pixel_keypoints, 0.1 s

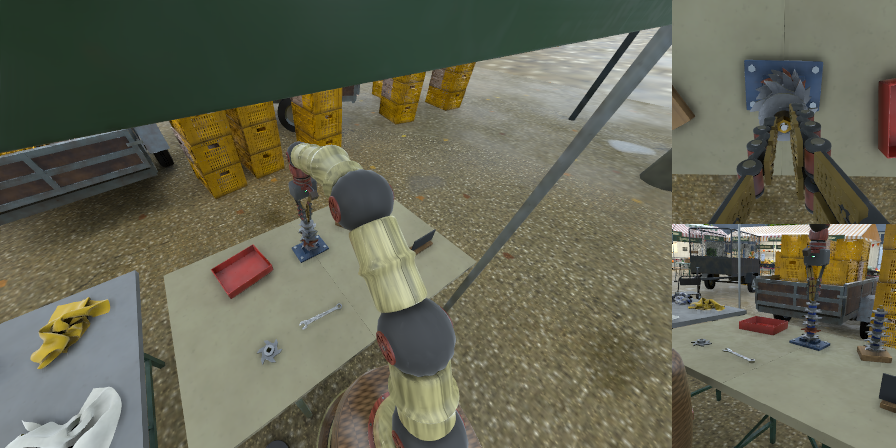R -122 -30 930, -2 70 72, -80 42 -43, 12. Base. Camera 856, 0 -70 -71

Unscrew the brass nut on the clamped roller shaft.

R467453500471485499468490500 B500500500
